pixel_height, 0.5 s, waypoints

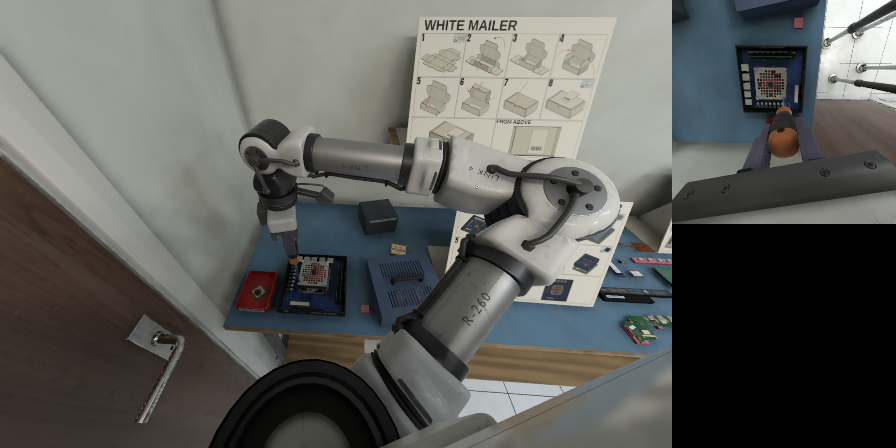R -101 381 323, 1 100 1, 18 1 -98, 31. Base. Head -16 45. Camera 621, 0 71 71, 100 0 0

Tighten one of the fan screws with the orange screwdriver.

R289240246499488500490 E500500
